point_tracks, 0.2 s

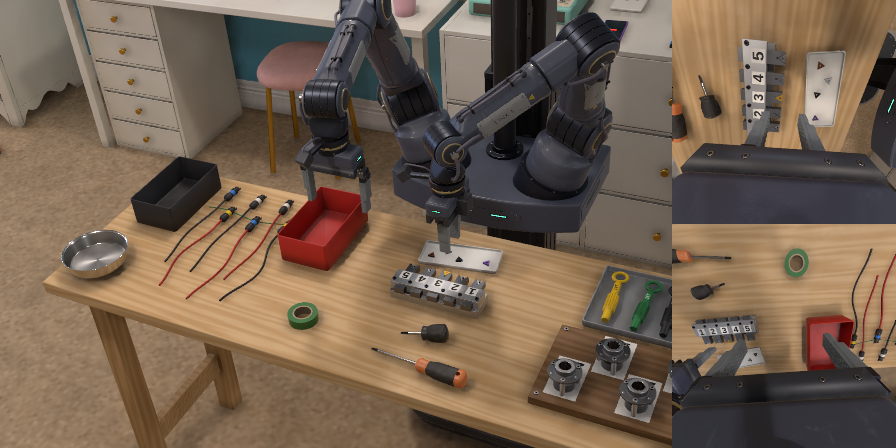R 5 -48 1805, 11 80 59, -88 -20 44, 110. L 227 30 1842, 11 80 59, 47 -56 68, 40. Camera 1248, -11 -80 -59
0: (330.7, 146.3, 1.734)
1: (367.3, 204.9, 1.776)
2: (309.0, 192.2, 1.833)
10: (446.5, 188.7, 1.772)
11: (454.6, 229.7, 1.863)
12: (443.1, 246.9, 1.822)

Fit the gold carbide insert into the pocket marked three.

0: (330.7, 146.3, 1.734)
1: (367.2, 204.9, 1.776)
2: (308.9, 192.3, 1.833)
10: (448.4, 172.0, 1.763)
11: (456.5, 213.9, 1.854)
12: (445.0, 230.9, 1.813)
